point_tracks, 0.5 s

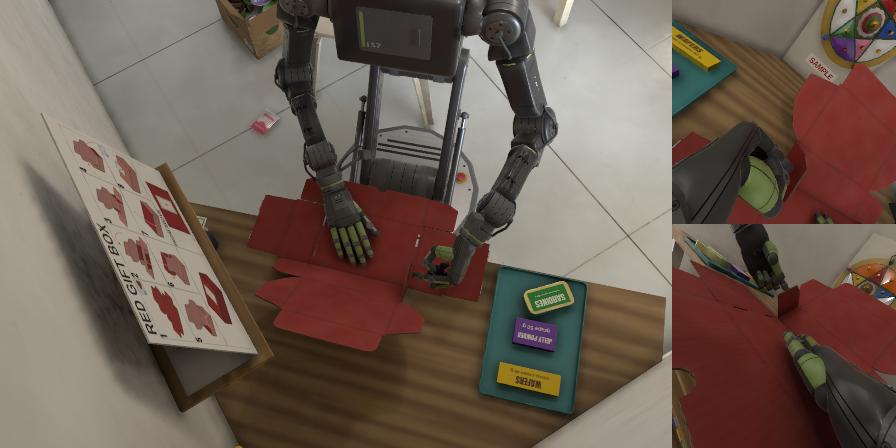R 54 31 1643, 26 68 69, 24 64 -73, 26, tips 56 104 74, 27 143 96, 4 147 108, -17 138 104, -39 121 87. L 183 112 1471, -90 21 39, -19 -98 11, 0, tips 21 -44 80, 17 -47 124, 6 -44 75, -10 -40 66, -22 -39 60. Base. Camera 2315, -9 -40 -91
0: (344.6, 201.7, 1.560)
1: (354.0, 229.4, 1.659)
2: (358.9, 241.5, 1.626)
3: (0.056, 0.104, 0.074)
4: (0.027, 0.143, 0.096)
5: (0.004, 0.147, 0.108)
6: (-0.017, 0.138, 0.104)
7: (-0.039, 0.121, 0.087)
10: (469.0, 262.7, 1.425)
11: (415.9, 268.6, 1.473)
12: (417.7, 277.4, 1.470)
13: (0.021, -0.044, 0.080)
14: (0.017, -0.047, 0.124)
15: (0.006, -0.044, 0.075)
16: (-0.010, -0.040, 0.066)
17: (-0.022, -0.039, 0.060)
base: (0.000, 0.000, 0.000)

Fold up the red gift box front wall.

0: (335.6, 194.1, 1.491)
1: (341.7, 217.5, 1.601)
2: (351.3, 230.7, 1.572)
3: (0.055, 0.104, 0.074)
5: (0.004, 0.153, 0.103)
6: (-0.018, 0.144, 0.099)
7: (-0.040, 0.123, 0.085)
10: (482.8, 239.1, 1.465)
11: (428.8, 239.9, 1.499)
12: (429.7, 248.6, 1.497)
14: (0.017, -0.048, 0.124)
17: (-0.022, -0.039, 0.059)
